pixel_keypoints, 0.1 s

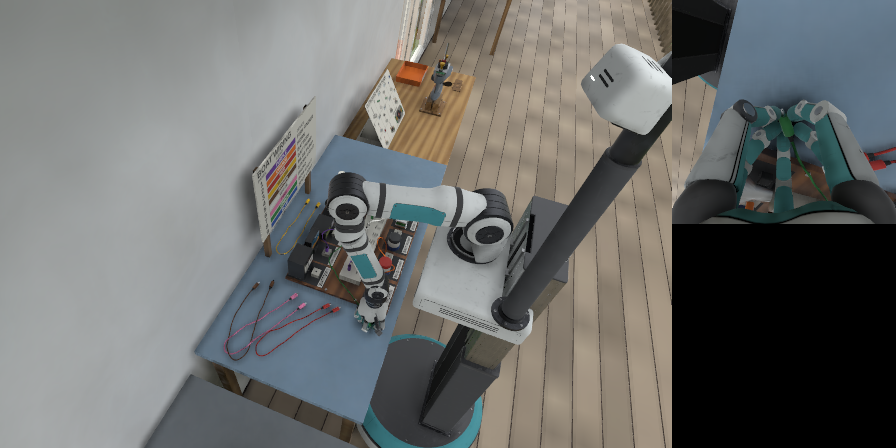R 124 359 1522, -4 65 76, -68 -57 46, 24, tips 0 -20 146, 19 -6 146, 12 16 146, -12 15 146, -10 -3 146. Base. Camera 2196, 4 -65 -76

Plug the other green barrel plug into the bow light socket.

R537616491536645494530638488t500513493i484505490m490487490r511485490l514505490 B500500500
